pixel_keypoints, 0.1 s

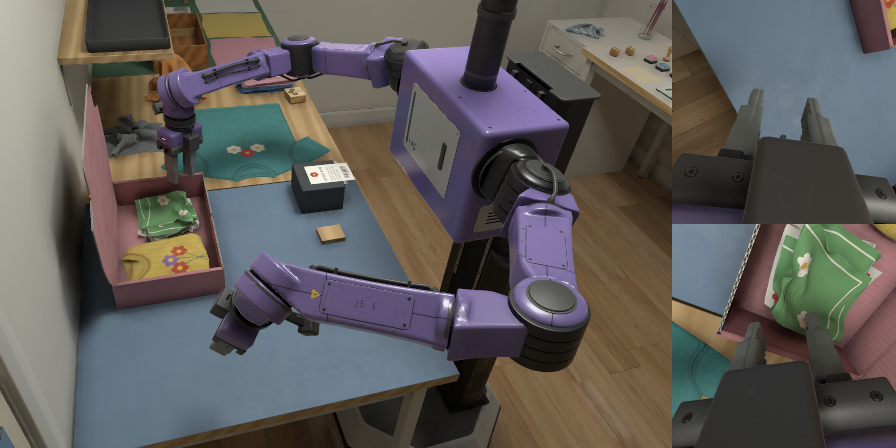R -366 -119 1327, -14 81 57, -55 41 -73, 41. L -171 171 880, -42 43 80, 32 -75 58, 39. Base. Camera 896, 7 -76 -64

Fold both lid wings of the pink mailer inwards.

R348347489357413487335421488 L414626500 B500500500
